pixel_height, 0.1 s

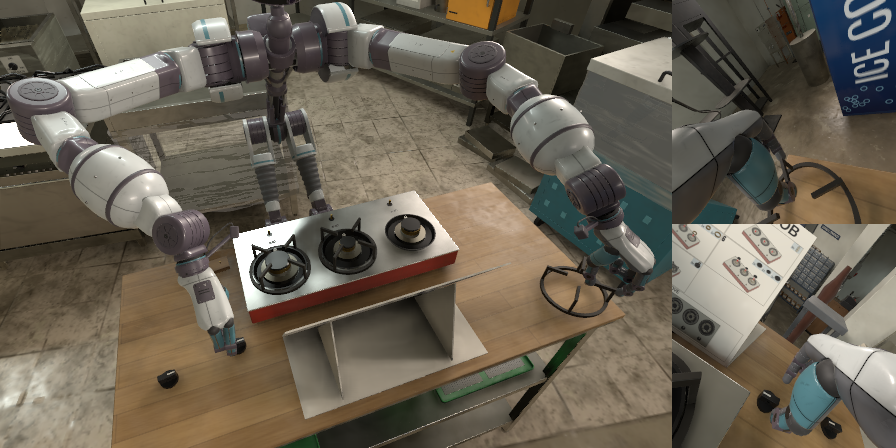R -251 762 432, 2 100 -6, 38 -6 -92, 28, tips 21 24 153, 22 91 155, 9 54 92. L 607 744 543, 0 100 0, -86 0 51, 23, tips 21 -28 153, 22 -88 154, 9 -54 80. Base. Camera 817, -2 70 71, 100 2 0

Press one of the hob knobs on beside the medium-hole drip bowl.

R227335055500500500487t500510500i501490500m500500500 L603269115500499500485t502472493i504526493m500498498 B500500500
